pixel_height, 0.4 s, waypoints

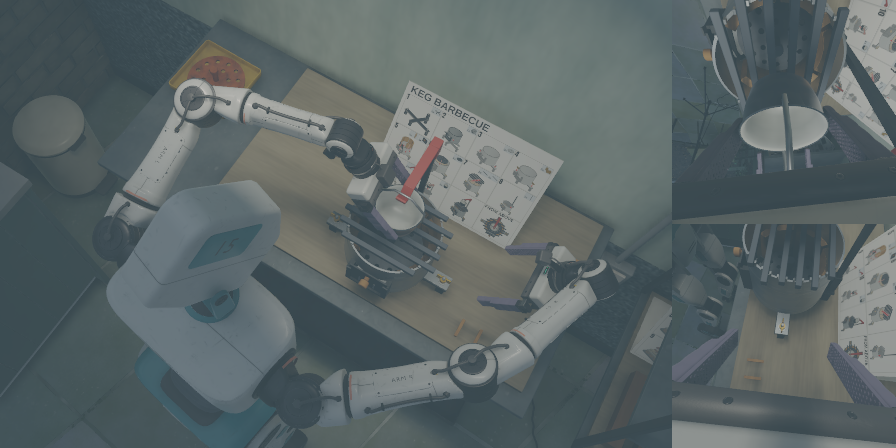R 405 1406 473, -49 82 30, 53 0 85, 128. L 188 1350 599, 52 83 -22, 41 -1 91, 109. Base. Camera 1683, 3 92 39, 100 -3 0

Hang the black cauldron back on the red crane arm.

R497274277 L400210334500500500519
